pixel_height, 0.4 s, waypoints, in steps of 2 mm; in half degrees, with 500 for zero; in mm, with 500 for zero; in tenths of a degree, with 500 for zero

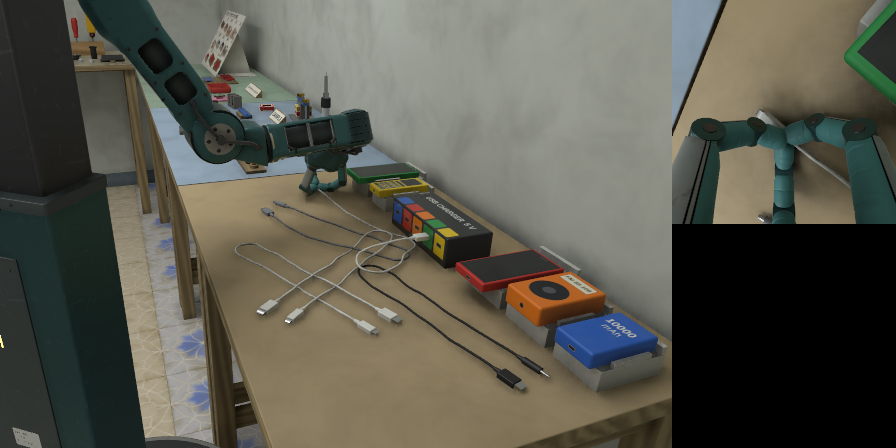R -36 443 1180, -20 90 39, 42 44 -79, 0, tips 0 -6 133, 8 5 137, -8 5 137. Base. Camera 1296, 1 41 91, 100 -2 0

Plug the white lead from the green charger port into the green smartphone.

R314180436500500500516t500516486i474485471m526485471 B500500500
